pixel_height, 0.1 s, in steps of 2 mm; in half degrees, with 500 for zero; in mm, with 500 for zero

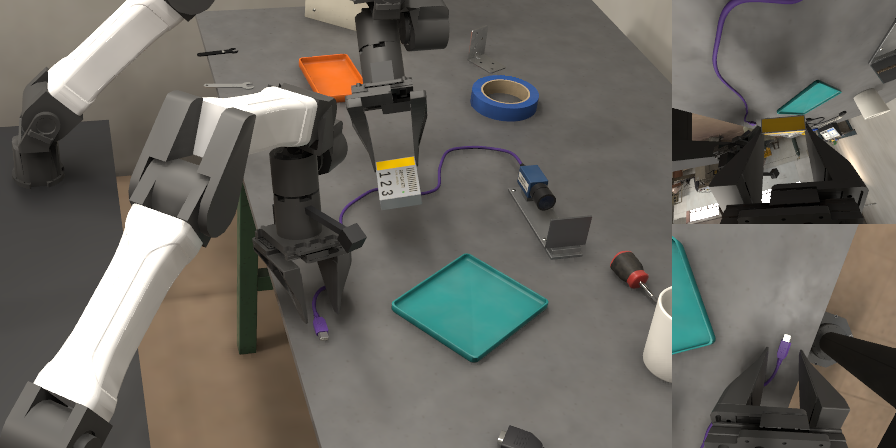R 31 882 1014, 12 97 -23, -89 1 -45, 41. L 127 808 1242, 16 68 -72, 98 -21 2, 54. Camera 1716, 3 59 80, 100 -6 0

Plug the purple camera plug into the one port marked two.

R319317410500500499500 L394159454500500500490
